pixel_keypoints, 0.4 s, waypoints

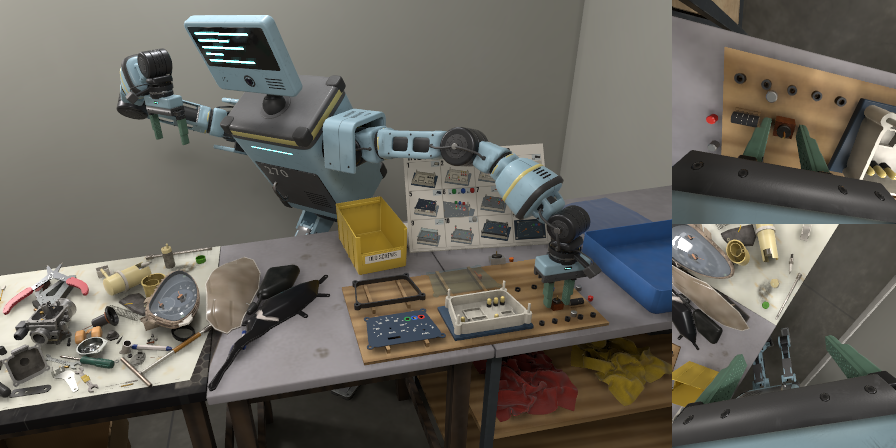R -475 -250 1468, 7 89 46, -81 -22 55, 110. L 533 184 1228, 8 88 46, -99 14 -10, 36. Base. Camera 792, -7 -89 -46

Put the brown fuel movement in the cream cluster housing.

L724549500714614502722611499 B500500500
